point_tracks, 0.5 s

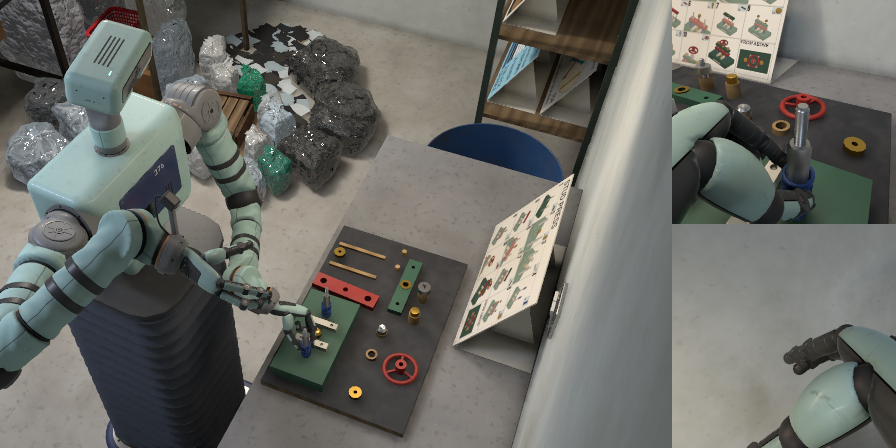R -123 71 1196, 89 -6 45, 33 77 -55, 81, tips 13 -10 103, 18 89 104, 3 90 105. L -70 271 1769, 27 96 10, -92 29 -26, 9, tips 12 -24 104, 13 -53 105, 6 -38 52. Base. Camera 1608, 1 -66 -75
0: (178.6, 276.7, 1.142)
1: (246.3, 243.7, 1.224)
2: (264.2, 296.1, 1.169)
3: (0.013, -0.010, 0.103)
4: (0.018, 0.089, 0.104)
5: (0.003, 0.090, 0.105)
10: (289.5, 292.2, 1.758)
11: (298.2, 344.3, 1.765)
12: (310.2, 340.0, 1.773)
13: (0.012, -0.024, 0.104)
14: (0.013, -0.053, 0.105)
15: (0.006, -0.038, 0.052)
base: (0.000, 0.000, 0.000)

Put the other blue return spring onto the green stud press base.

0: (178.2, 276.4, 1.142)
1: (246.0, 243.4, 1.224)
2: (263.9, 295.7, 1.169)
10: (289.7, 294.2, 1.764)
11: (300.3, 345.4, 1.773)
12: (308.4, 342.5, 1.778)
13: (0.013, -0.043, 0.098)
14: (0.016, -0.036, 0.098)
15: (0.005, -0.037, 0.053)
